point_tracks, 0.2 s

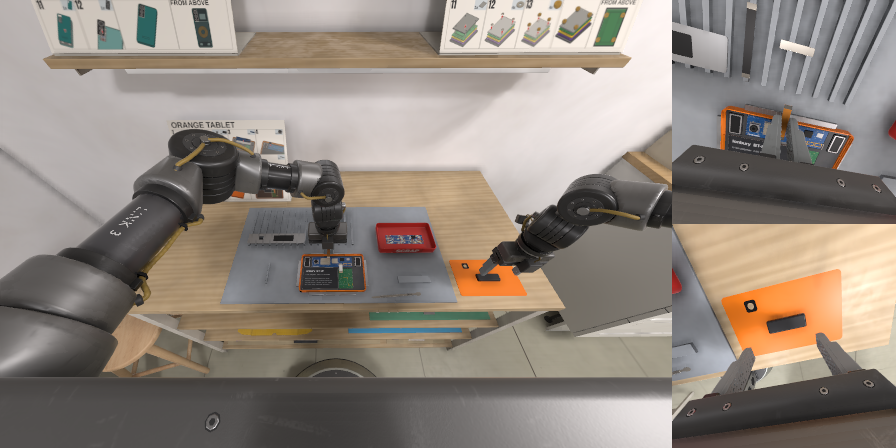R 471 134 642, 0 62 79, 100 -1 0, 86. L -24 84 730, -1 61 80, 100 0 1, 9. Base. Head 0 52. Camera 668, 0 -61 -79
0: (527.6, 247.5, 0.548)
1: (481.1, 269.8, 0.642)
2: (517.8, 269.5, 0.642)
10: (326.6, 226.9, 0.634)
11: (332.0, 248.7, 0.730)
12: (323.0, 248.8, 0.730)
base: (0.000, 0.000, 0.000)
head: (0.000, 0.908)

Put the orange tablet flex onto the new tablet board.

0: (527.8, 247.5, 0.548)
1: (481.1, 269.9, 0.642)
2: (517.9, 269.6, 0.642)
10: (338.8, 238.7, 0.612)
11: (342.5, 259.7, 0.707)
12: (333.7, 259.8, 0.707)
